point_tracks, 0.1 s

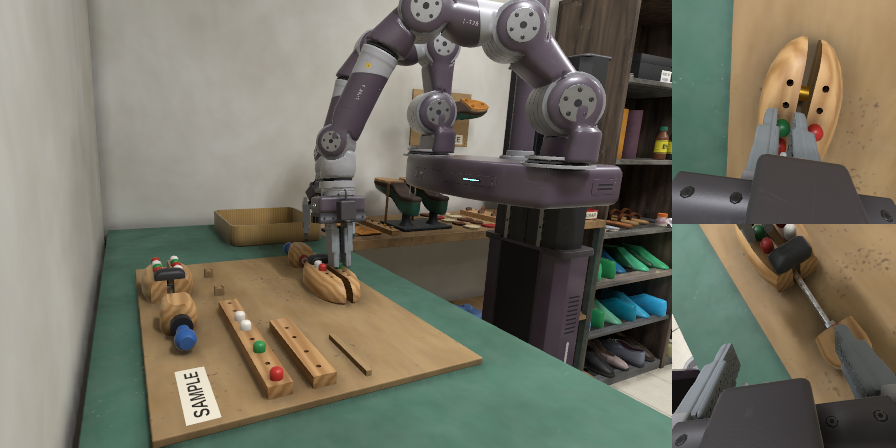R -15 18 990, 1 88 -48, -100 -2 -5, 94. L 7 69 833, 3 100 7, -91 5 -41, 14. Base. Camera 298, 3 -98 -19
0: (328.2, 186.9, 1.047)
1: (353.2, 231.3, 0.993)
2: (303.4, 230.5, 0.987)
10: (337.0, 196.6, 0.825)
11: (330.5, 259.7, 0.826)
12: (346.6, 258.2, 0.840)
base: (0.000, 0.000, 0.000)

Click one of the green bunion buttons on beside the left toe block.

0: (328.2, 187.0, 1.047)
1: (353.2, 231.3, 0.993)
2: (303.5, 230.6, 0.987)
10: (337.4, 202.1, 0.828)
11: (334.1, 264.7, 0.831)
12: (343.7, 263.7, 0.840)
